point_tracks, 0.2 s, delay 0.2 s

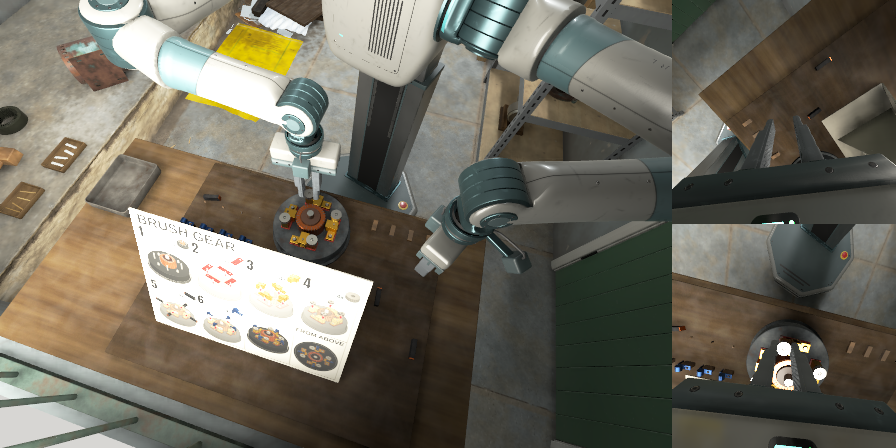R -63 -76 737, -3 43 90, 98 20 -6, 23. L 183 75 618, -4 43 90, -70 64 -33, 33. Base. Camera 746, 3 -43 -90
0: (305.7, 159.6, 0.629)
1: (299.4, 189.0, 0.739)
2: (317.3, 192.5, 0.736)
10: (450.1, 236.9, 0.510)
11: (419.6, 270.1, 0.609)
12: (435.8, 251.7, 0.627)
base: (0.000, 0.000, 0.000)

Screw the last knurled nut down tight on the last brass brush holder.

0: (305.4, 159.6, 0.628)
1: (307.0, 187.2, 0.740)
2: (309.4, 194.3, 0.732)
10: (450.0, 237.0, 0.509)
11: (419.5, 270.1, 0.609)
12: (435.7, 251.8, 0.626)
